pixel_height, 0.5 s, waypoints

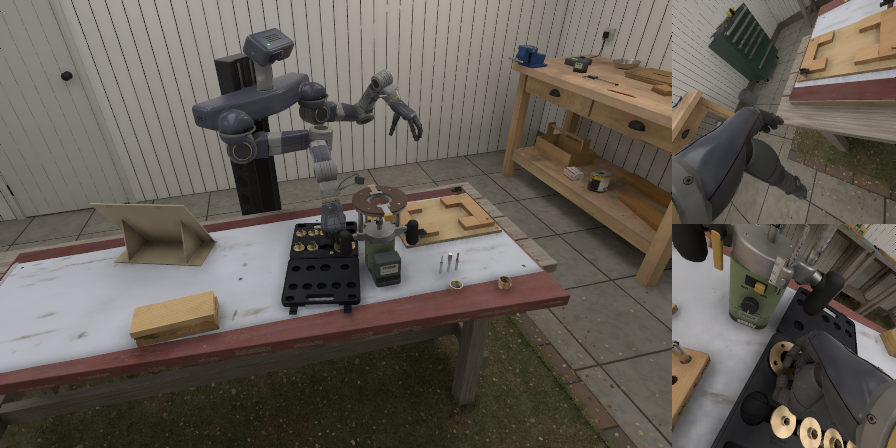R -17 757 1036, 16 98 6, -1 6 -100, 5, tips 18 33 107, 18 60 108, 7 45 63, -11 43 56, -22 42 51. L 244 611 1566, 0 100 0, -81 0 58, 96, tips 15 12 123, 21 -106 124, 4 -106 125, -13 -107 122, -28 -104 102. Base. Camera 774, -3 55 84, 100 6 0

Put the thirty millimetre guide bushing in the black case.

R339229060499498503509t500495500i499508500m500499507r500500504l501497503 L403134164 B500500500
